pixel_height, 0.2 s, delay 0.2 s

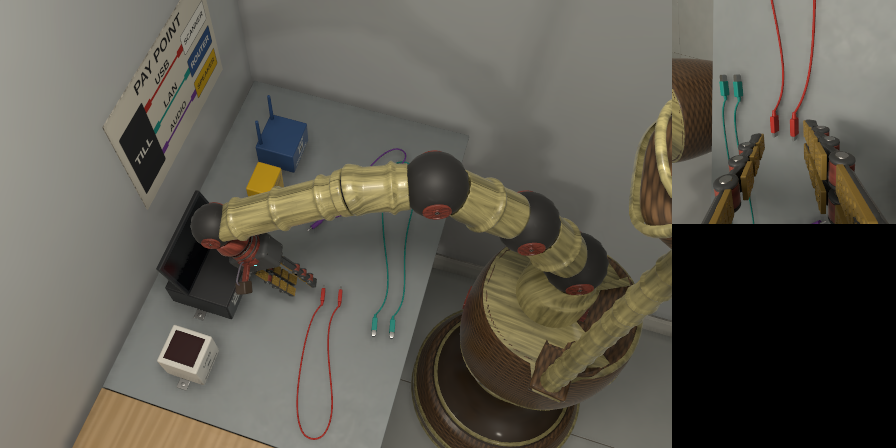R -90 1290 543, 52 85 -5, -85 52 7, 42. Camera 1408, -1 88 47, 100 1 0

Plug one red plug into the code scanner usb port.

R299288081500500500500
